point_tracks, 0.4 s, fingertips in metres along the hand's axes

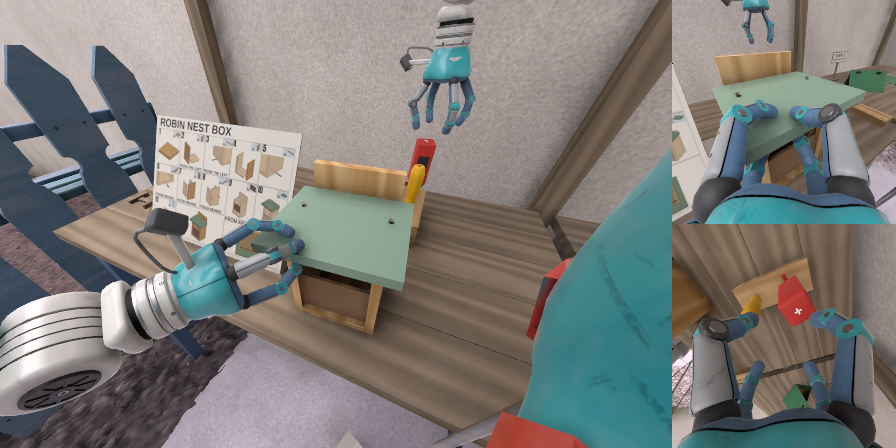R 217 -217 477, 8 79 61, 100 -8 -2, 74, tips 0 -44 123, 44 0 123, 0 44 123, -44 0 124. L -57 31 290, 81 -35 47, 42 -20 -88, 17, tips 0 17 121, 19 0 122, 0 -13 123, -13 0 122. Base. Head -42 38. Camera 1249, 0 -79 -62
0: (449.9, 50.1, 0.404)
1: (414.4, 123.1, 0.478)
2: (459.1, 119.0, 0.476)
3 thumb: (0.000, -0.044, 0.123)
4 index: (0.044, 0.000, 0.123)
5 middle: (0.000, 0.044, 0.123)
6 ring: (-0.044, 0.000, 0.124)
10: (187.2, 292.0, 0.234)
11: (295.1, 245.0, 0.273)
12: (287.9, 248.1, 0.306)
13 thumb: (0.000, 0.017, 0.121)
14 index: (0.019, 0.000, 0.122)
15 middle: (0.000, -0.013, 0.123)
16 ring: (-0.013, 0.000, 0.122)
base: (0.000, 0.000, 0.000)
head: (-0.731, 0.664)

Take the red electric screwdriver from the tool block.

0: (447.8, 49.9, 0.423)
1: (409.8, 117.2, 0.508)
2: (454.9, 119.2, 0.487)
5 middle: (0.000, 0.045, 0.124)
6 ring: (-0.044, 0.000, 0.123)
10: (187.5, 292.7, 0.234)
11: (293.5, 245.4, 0.279)
12: (289.3, 247.3, 0.299)
13 thumb: (0.000, -0.017, 0.089)
14 index: (-0.027, 0.000, 0.069)
15 middle: (0.000, 0.032, 0.065)
16 ring: (0.030, 0.000, 0.067)
